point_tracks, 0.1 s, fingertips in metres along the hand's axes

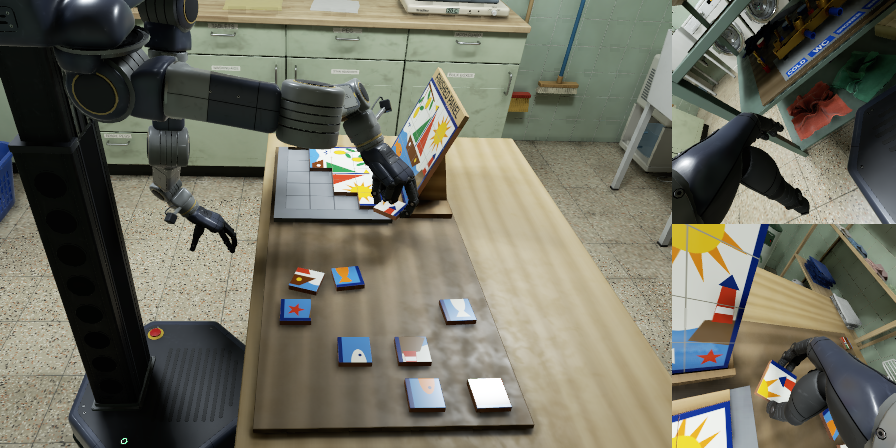R 118 -41 1152, -4 81 59, 81 37 -45, 51, tips 15 13 125, 24 79 125, 7 79 125, -10 43 56, -22 41 51. L -368 72 1632, -5 81 59, -100 -1 -7, 96, tips 15 12 123, 21 -106 124, 4 -106 125, -13 -107 122, -28 -104 102. Base. Camera 1541, 5 -81 -59
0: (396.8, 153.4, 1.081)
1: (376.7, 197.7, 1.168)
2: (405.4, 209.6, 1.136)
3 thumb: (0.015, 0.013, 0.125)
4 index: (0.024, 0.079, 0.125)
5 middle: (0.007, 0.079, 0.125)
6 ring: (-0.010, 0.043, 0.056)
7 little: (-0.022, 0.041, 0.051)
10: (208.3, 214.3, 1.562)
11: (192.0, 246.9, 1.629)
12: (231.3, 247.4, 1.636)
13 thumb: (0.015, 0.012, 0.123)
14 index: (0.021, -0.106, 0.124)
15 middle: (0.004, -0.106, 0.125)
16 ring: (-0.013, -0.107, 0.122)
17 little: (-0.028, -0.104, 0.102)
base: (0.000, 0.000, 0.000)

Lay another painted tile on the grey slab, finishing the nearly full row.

0: (377.0, 146.8, 1.102)
1: (364.2, 190.4, 1.191)
2: (379.5, 202.9, 1.154)
3 thumb: (0.016, 0.025, 0.123)
4 index: (0.023, 0.073, 0.125)
5 middle: (0.006, 0.073, 0.124)
6 ring: (-0.011, 0.042, 0.056)
7 little: (-0.021, 0.041, 0.051)
10: (208.3, 214.4, 1.562)
11: (192.0, 247.0, 1.629)
12: (231.3, 247.4, 1.636)
